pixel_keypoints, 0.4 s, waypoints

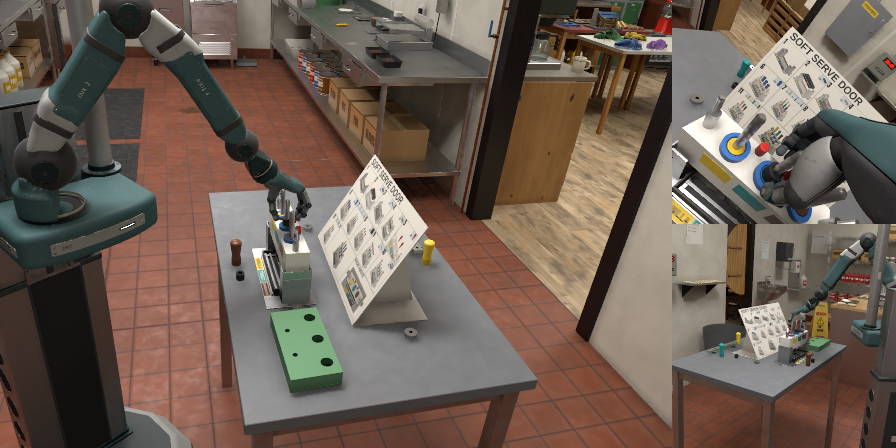R -124 -23 1426, -7 84 53, 95 -11 31, 38, tips 15 20 124, 21 73 125, 4 73 126. Base. Camera 1714, 7 -87 -49

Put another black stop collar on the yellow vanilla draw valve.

R440383467425451468452447470t500500500i500501500m500500500 B500500500
